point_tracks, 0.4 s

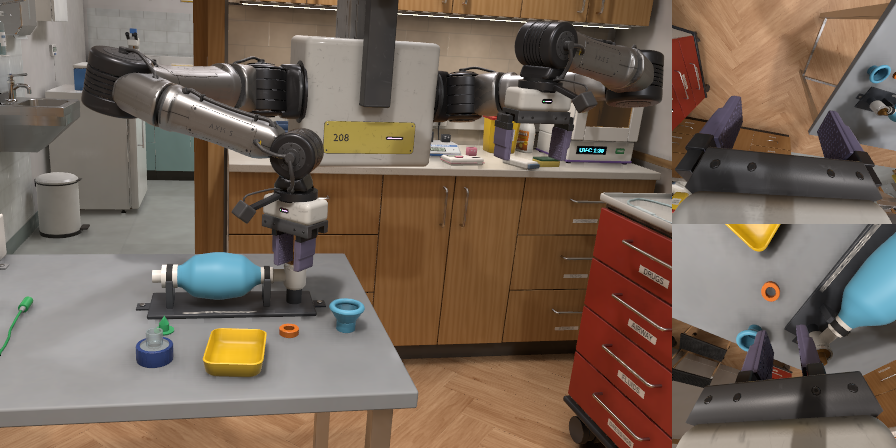R -69 57 1040, -5 96 28, -80 -21 56, 31. L 326 -121 1073, -6 96 29, -97 2 -26, 94. Base. Camera 474, 6 -96 -29
0: (295.1, 185.8, 1.006)
1: (304.7, 261.6, 1.025)
2: (280.5, 254.0, 1.054)
10: (540.0, 77.5, 1.039)
11: (498.9, 150.4, 1.058)
12: (559.1, 150.9, 1.088)
base: (0.000, 0.000, 0.000)

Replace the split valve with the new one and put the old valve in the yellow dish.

0: (298.6, 167.6, 1.068)
1: (307.0, 239.4, 1.088)
2: (284.3, 232.5, 1.117)
10: (539.9, 77.4, 1.039)
11: (498.8, 150.2, 1.058)
12: (559.0, 150.8, 1.088)
